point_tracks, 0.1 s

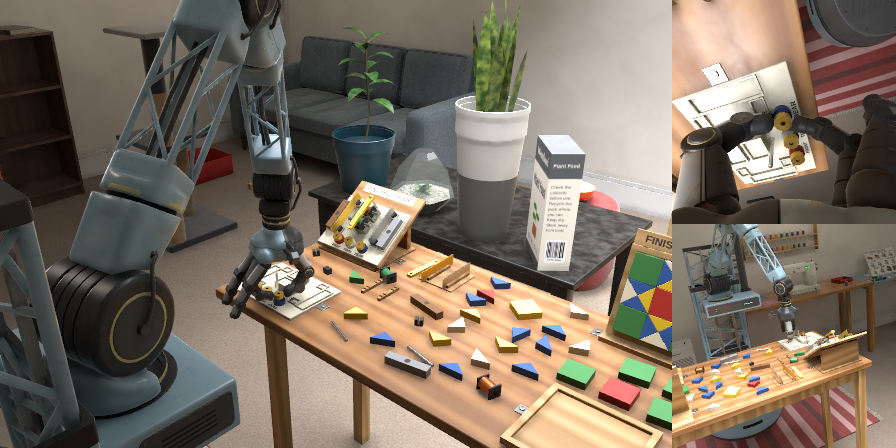R -130 162 1411, -2 91 40, -91 16 -39, 22, tips 0 -25 158, 30 108 170, 0 20 160, -30 109 169. Base. Camera 754, -2 -91 -41
0: (275.9, 247.2, 1.362)
1: (285.8, 293.4, 1.419)
2: (268.3, 297.2, 1.403)
3: (0.000, -0.025, 0.158)
4: (0.030, 0.108, 0.170)
5: (0.000, 0.020, 0.160)
6: (-0.030, 0.109, 0.169)
base: (0.000, 0.000, 0.000)

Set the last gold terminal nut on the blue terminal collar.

0: (275.0, 245.4, 1.359)
1: (285.9, 291.4, 1.416)
2: (268.3, 295.6, 1.400)
5: (0.000, 0.019, 0.160)
6: (-0.030, 0.108, 0.169)
